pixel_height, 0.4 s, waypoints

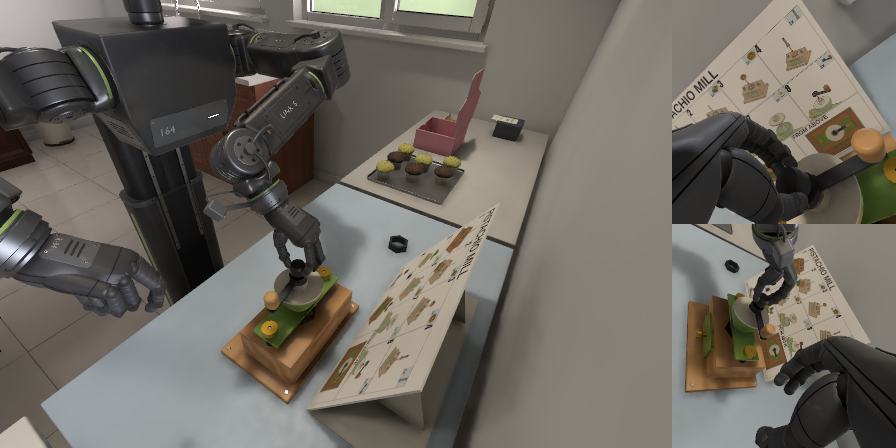R -238 319 240, -1 100 1, 97 0 25, 38, tips 12 14 104, 20 65 105, 6 64 105, -9 34 55, -18 33 50. L -49 390 380, 0 100 0, -93 0 37, 21, tips 13 -22 104, 19 -55 105, 6 -55 105, -9 -36 47, -18 -35 43. Base. Camera 591, 2 62 79, 100 -4 0

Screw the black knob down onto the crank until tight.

R126303272500500500499t500500500i500500500m500500500r500500500l500500500 L297265200500579501485t501483495i499508498m500508497r500500499l500500500 B500500500
